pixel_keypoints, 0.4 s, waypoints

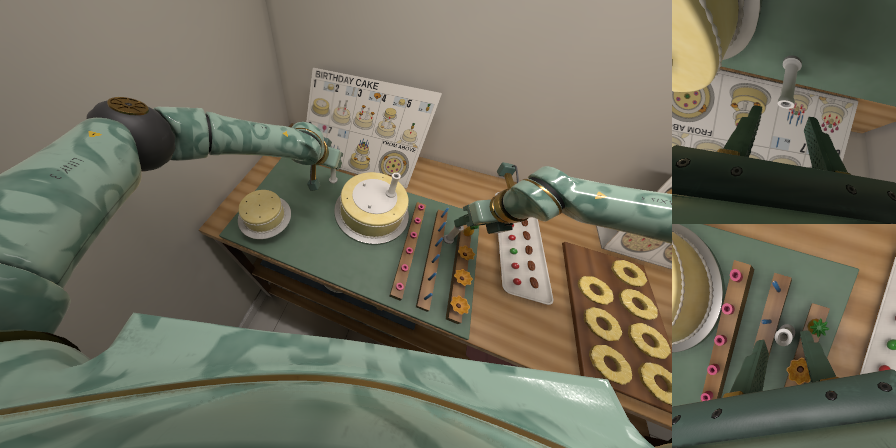R 344 -5 584, -5 22 97, 99 -9 7, 39. L -19 -196 703, 25 -9 96, -92 -33 21, 50. Base. Camera 613, 0 -54 -84

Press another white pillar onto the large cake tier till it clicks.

R653486564612504552632501551 L481393500 B500500499
